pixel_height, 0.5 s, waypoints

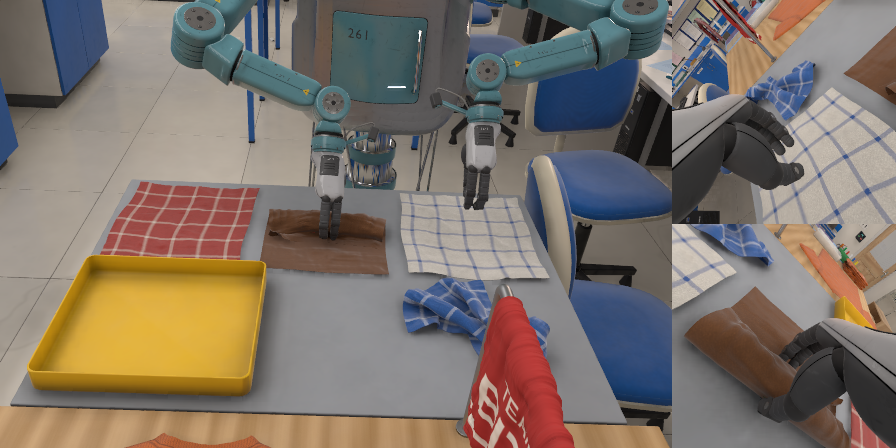R 22 668 981, 0 100 0, -6 0 -100, 47, tips 15 14 124, 22 77 126, 4 76 125. L 275 592 976, 0 100 0, 1 0 100, 23, tips 15 -28 124, 21 -66 125, 4 -66 125. Base. Camera 685, 3 56 83, 100 -5 0

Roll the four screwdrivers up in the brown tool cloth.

R330221021510500500485t501516498i500489498m500496499 L465193094497500503532t500518500i500482500m500481500 B500500500
